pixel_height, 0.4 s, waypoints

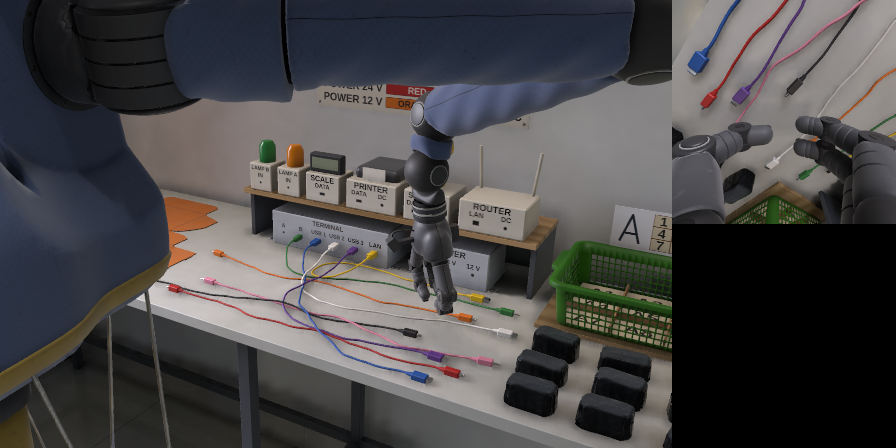R 190 587 1151, 13 99 6, -19 -3 98, 24, tips 0 -24 159, 15 22 160, -15 23 160. Base. Camera 662, 0 35 94, 100 0 0

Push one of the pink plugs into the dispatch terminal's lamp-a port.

R468323072499535501500t500501500i500501500m500500500 B500500500
